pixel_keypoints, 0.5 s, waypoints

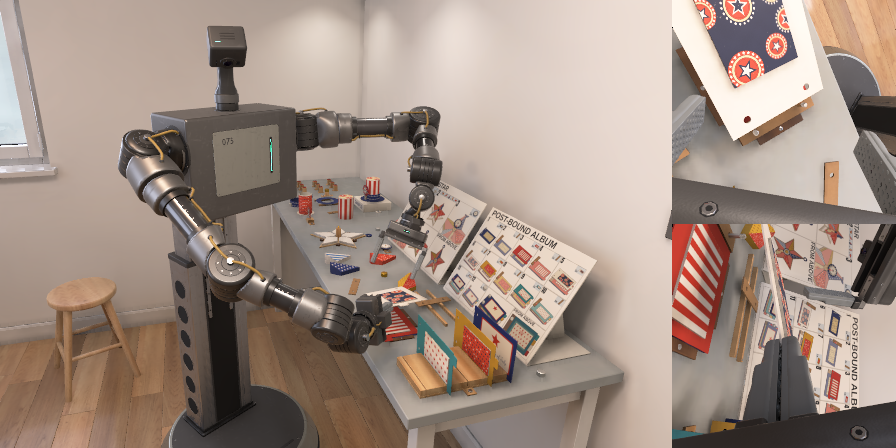R 130 210 1243, 50 -16 85, -14 -99 -10, 0. L 163 121 1396, -38 93 3, -89 -37 26, 110. Base. Camera 731, 1 -94 -34

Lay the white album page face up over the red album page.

R530661505550643507550636507 L565526511529571510570597510 B500500500
